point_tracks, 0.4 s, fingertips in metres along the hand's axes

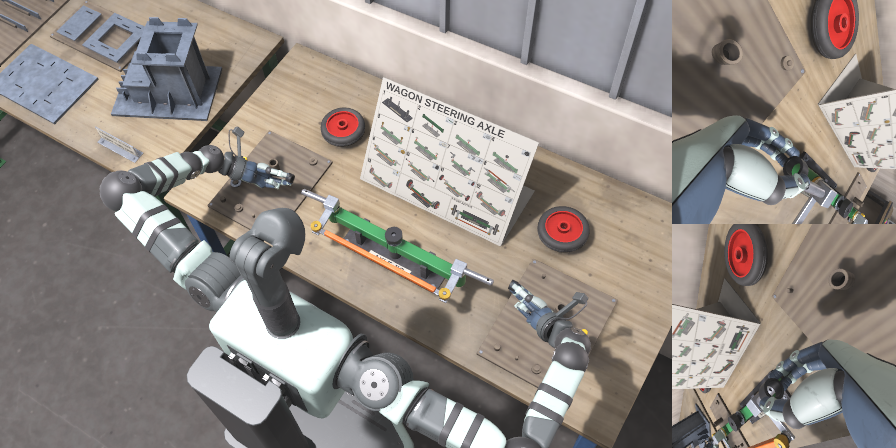R 399 143 1724, -66 -65 37, 30 22 93, 17, tips 13 24 104, 20 54 106, 6 53 105, -8 36 47. L -124 -119 1987, 93 19 -33, -28 -22 -93, 17, tips 13 -22 105, 20 -51 106, 5 -53 105, -9 -36 47. Base. Camera 1743, -11 -50 -86
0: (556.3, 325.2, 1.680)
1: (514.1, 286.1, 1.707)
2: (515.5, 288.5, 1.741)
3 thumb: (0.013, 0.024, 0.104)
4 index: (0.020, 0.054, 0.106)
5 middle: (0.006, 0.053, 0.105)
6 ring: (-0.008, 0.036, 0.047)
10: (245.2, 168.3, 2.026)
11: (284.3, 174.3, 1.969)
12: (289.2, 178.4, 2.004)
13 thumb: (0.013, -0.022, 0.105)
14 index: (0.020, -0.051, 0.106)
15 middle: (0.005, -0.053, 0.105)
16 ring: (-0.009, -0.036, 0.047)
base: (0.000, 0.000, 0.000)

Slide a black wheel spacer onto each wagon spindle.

0: (553.2, 334.1, 1.726)
1: (512.6, 296.3, 1.760)
2: (513.4, 297.6, 1.781)
3 thumb: (0.014, 0.034, 0.101)
4 index: (0.019, 0.049, 0.105)
5 middle: (0.005, 0.048, 0.103)
10: (245.7, 171.4, 2.036)
11: (285.7, 178.1, 1.987)
12: (288.6, 180.5, 2.008)
13 thumb: (0.014, -0.033, 0.102)
14 index: (0.019, -0.042, 0.103)
15 middle: (0.005, -0.051, 0.105)
